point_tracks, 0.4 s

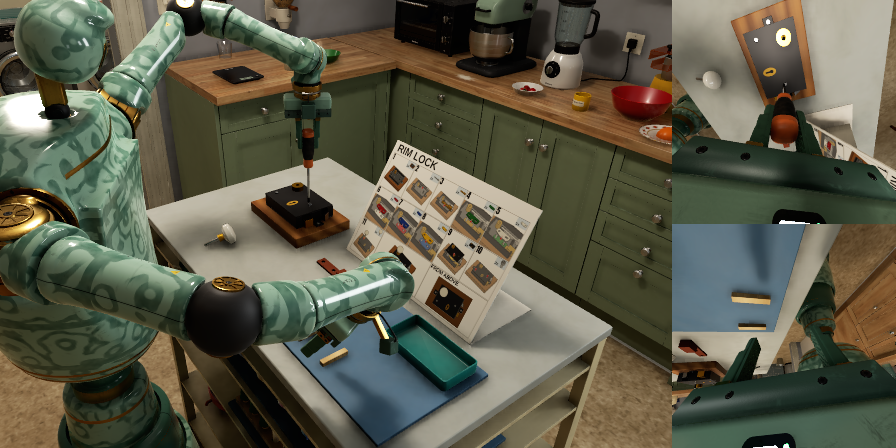R -28 202 1015, -50 54 68, -51 45 -73, 70. L -70 -201 1400, -1 86 51, 99 -5 10, 28. Base. Camera 797, 0 -86 -52
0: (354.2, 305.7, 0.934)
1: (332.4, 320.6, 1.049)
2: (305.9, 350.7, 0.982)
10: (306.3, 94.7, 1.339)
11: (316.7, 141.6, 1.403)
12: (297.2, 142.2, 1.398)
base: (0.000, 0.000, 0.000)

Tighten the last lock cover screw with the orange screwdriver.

0: (354.3, 305.7, 0.934)
1: (332.4, 320.6, 1.049)
2: (305.9, 350.8, 0.982)
10: (306.2, 98.5, 1.343)
11: (310.9, 145.9, 1.402)
12: (303.3, 144.9, 1.407)
